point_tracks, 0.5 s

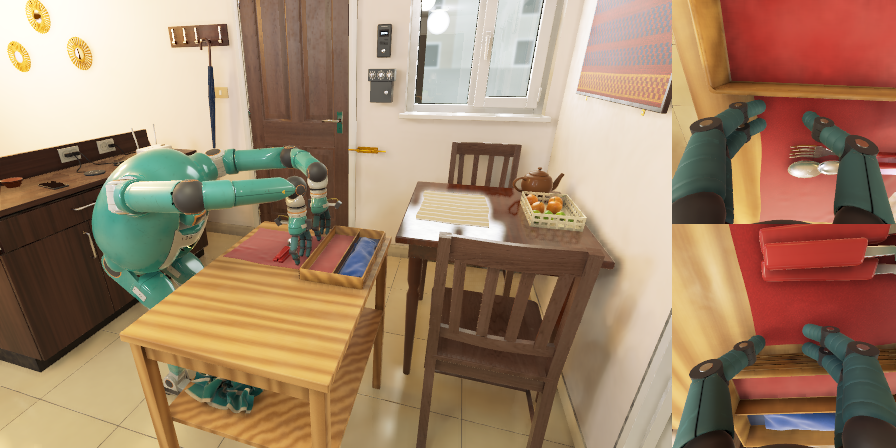R -115 106 1206, 4 93 38, 31 -37 87, 41, tips 0 -30 146, 12 28 146, -12 28 147. L -53 35 1368, 6 93 37, -31 37 -87, 40, tips 0 30 145, 12 -28 147, -12 -28 147. Base. Camera 1356, -1 -92 -39
0: (297.1, 221.4, 1.161)
1: (296.3, 259.4, 1.179)
2: (303.7, 251.1, 1.232)
3: (0.000, -0.030, 0.146)
4: (0.012, 0.028, 0.146)
5: (-0.012, 0.028, 0.147)
10: (318.4, 202.0, 1.323)
11: (317.9, 235.7, 1.341)
12: (323.5, 229.3, 1.394)
13: (0.000, 0.030, 0.145)
14: (0.012, -0.028, 0.147)
15: (-0.012, -0.028, 0.147)
base: (0.000, 0.000, 0.000)

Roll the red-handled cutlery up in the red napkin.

0: (297.5, 224.5, 1.164)
1: (296.8, 262.3, 1.183)
2: (304.0, 253.8, 1.237)
5: (-0.012, 0.028, 0.146)
10: (318.7, 204.8, 1.327)
11: (318.2, 238.3, 1.345)
12: (323.7, 231.9, 1.398)
13: (0.000, 0.029, 0.146)
